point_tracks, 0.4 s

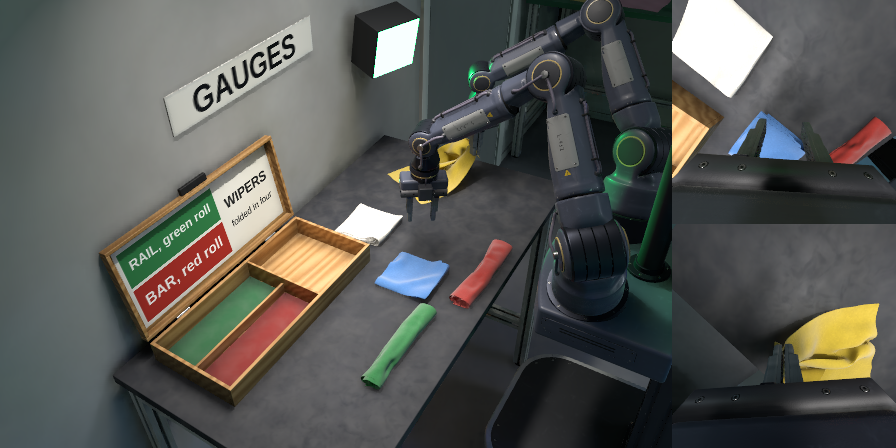R 395 -210 1783, 6 78 62, -92 28 -26, 2. L 212 -22 1566, 3 78 63, 100 -4 -1, 47. Base. Camera 1068, -7 -79 -62
0: (477.5, 111.3, 1.709)
1: (477.5, 148.1, 1.786)
2: (470.7, 150.0, 1.781)
10: (422.9, 174.5, 1.491)
11: (433.6, 213.7, 1.566)
12: (406.9, 214.7, 1.566)
base: (0.000, 0.000, 0.000)

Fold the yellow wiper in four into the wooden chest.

0: (496.0, 118.4, 1.673)
1: (495.3, 155.8, 1.750)
2: (488.6, 157.5, 1.745)
10: (422.8, 174.6, 1.491)
11: (433.6, 213.8, 1.566)
12: (406.8, 214.8, 1.566)
